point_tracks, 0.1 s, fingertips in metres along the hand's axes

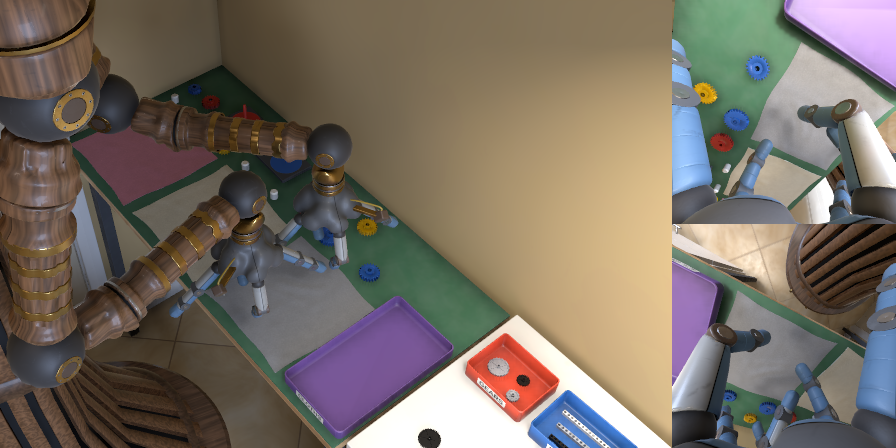R -166 135 1750, -3 66 75, -38 -70 60, 59, tips 0 -39 179, 146 0 157, 0 39 179, -146 0 157. L -19 47 1833, -3 66 75, 38 70 -60, 60, tips 0 40 179, 146 0 157, 0 -39 179, -144 0 159. Base. Camera 2297, 3 -66 -75
0: (246.2, 253.7, 1.660)
1: (255.7, 308.6, 1.727)
2: (242.4, 277.9, 1.774)
3 thumb: (0.000, -0.039, 0.179)
4 index: (0.146, 0.000, 0.157)
5 middle: (0.000, 0.039, 0.179)
6 ring: (-0.146, 0.000, 0.157)
10: (326.7, 206.3, 1.743)
11: (333.0, 260.5, 1.809)
12: (318.1, 232.1, 1.857)
13 thumb: (0.000, 0.040, 0.179)
14 index: (0.146, 0.000, 0.157)
15 middle: (0.000, -0.039, 0.179)
16 ring: (-0.144, 0.000, 0.159)
base: (0.000, 0.000, 0.000)

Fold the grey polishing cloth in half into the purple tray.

0: (246.5, 260.5, 1.676)
1: (256.0, 314.9, 1.742)
2: (242.7, 284.0, 1.790)
5 middle: (0.000, 0.040, 0.179)
10: (326.6, 213.3, 1.757)
11: (332.9, 266.9, 1.824)
12: (318.0, 238.5, 1.872)
15 middle: (0.000, -0.040, 0.179)
16 ring: (-0.146, 0.000, 0.158)
